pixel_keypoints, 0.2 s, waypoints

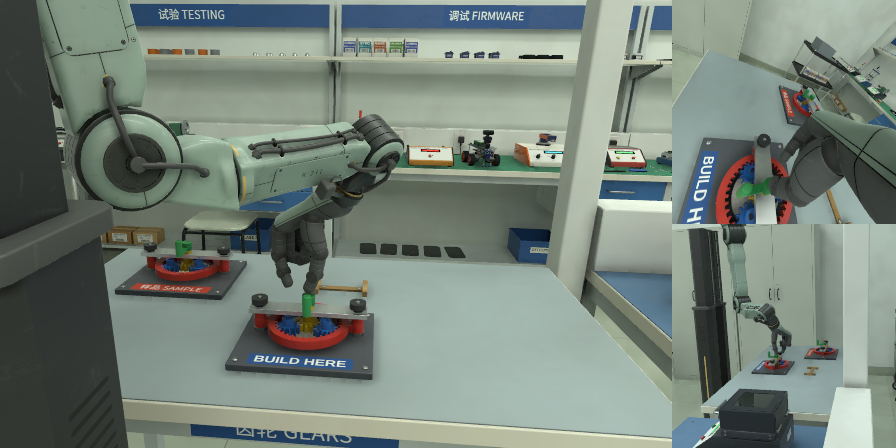R -62 95 793, -3 98 21, -80 -15 58, 14, tips 21 33 148, 20 81 150, 8 52 90, -13 49 79. Base. Camera 415, 2 -96 -29

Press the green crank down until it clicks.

R462474496468583497451574500t496498502i499500500m500500500r500500500 B500500500
